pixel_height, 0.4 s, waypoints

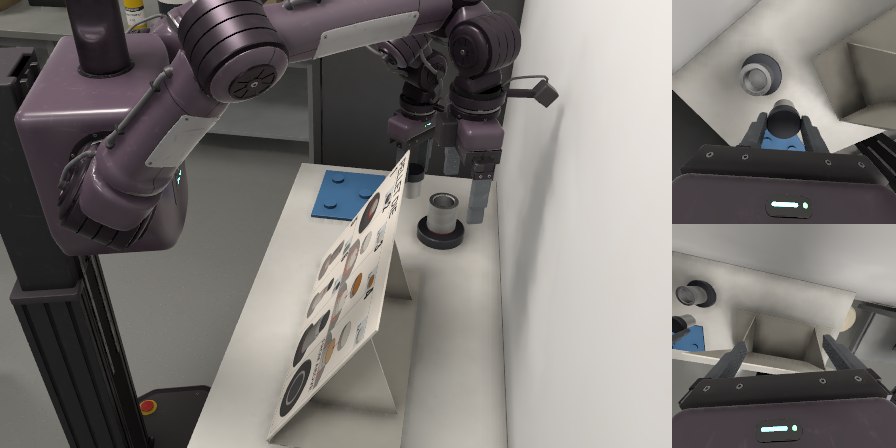R 177 507 748, 0 100 0, 11 0 -99, 110. L 148 666 1047, -1 100 0, -72 0 -69, 47. Base. Camera 830, 0 60 80, 100 0 0

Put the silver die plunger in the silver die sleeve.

R462189323 L448169160500500499488 B500500500
